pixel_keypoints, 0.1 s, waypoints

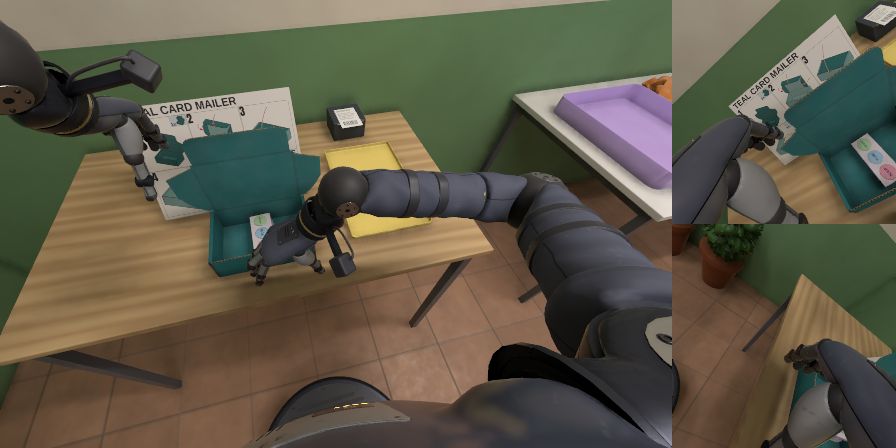R -89 97 524, 0 59 80, -99 13 -10, 96, tips 15 -13 123, 21 106 124, 4 106 125, -13 107 122, -28 104 102. L -284 -91 424, 0 59 80, 25 78 -57, 96, tips 15 12 123, 21 -106 124, 4 -106 125, -13 -107 122, -28 -104 102. Base. Head -15 54. Camera 1413, 0 -59 -81

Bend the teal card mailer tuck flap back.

R443520497482564500421574500t500500500i500499500m500500500r500500500l500500500 L261298501312449503322377502t500498500i500502501m500502500r500502500l500501501 B499500500 E501498
